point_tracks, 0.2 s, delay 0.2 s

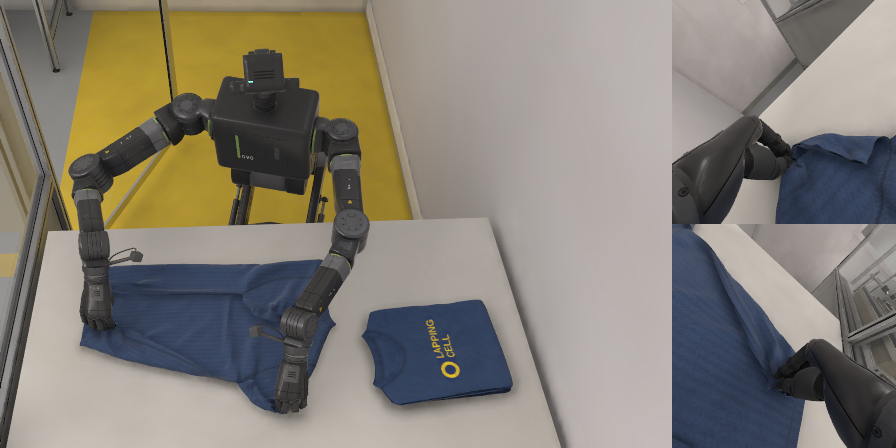R -590 259 1881, -8 65 76, 11 76 -64, 0, tips 13 45 125, 23 53 126, 4 49 126, -13 47 122, -28 49 109. L -129 446 1780, -9 72 69, 9 -69 72, 0, tips 15 -44 124, 22 -51 126, 7 -47 125, -13 -47 121, -27 -49 109. Base. Camera 2465, 8 -65 -76
0: (100.2, 296.2, 1.790)
1: (108.3, 319.2, 1.888)
2: (107.6, 325.7, 1.875)
3: (0.013, 0.045, 0.125)
4: (0.023, 0.053, 0.126)
5: (0.004, 0.049, 0.126)
6: (-0.013, 0.047, 0.122)
7: (-0.028, 0.049, 0.109)
10: (284.5, 376.7, 1.697)
11: (283.3, 400.9, 1.787)
12: (282.1, 407.9, 1.773)
13: (0.015, -0.044, 0.124)
14: (0.022, -0.051, 0.126)
15: (0.007, -0.047, 0.125)
16: (-0.013, -0.047, 0.121)
17: (-0.027, -0.049, 0.109)
base: (0.000, 0.000, 0.000)

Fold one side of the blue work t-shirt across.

0: (99.9, 295.5, 1.787)
1: (108.0, 318.5, 1.884)
2: (107.3, 325.1, 1.872)
3: (0.019, 0.081, 0.107)
4: (0.019, 0.031, 0.116)
5: (0.005, 0.037, 0.119)
10: (285.5, 376.7, 1.696)
11: (284.3, 401.0, 1.786)
12: (283.1, 408.2, 1.771)
13: (0.019, -0.076, 0.106)
14: (0.019, -0.031, 0.116)
15: (0.005, -0.037, 0.120)
16: (-0.013, -0.046, 0.121)
17: (-0.027, -0.050, 0.109)
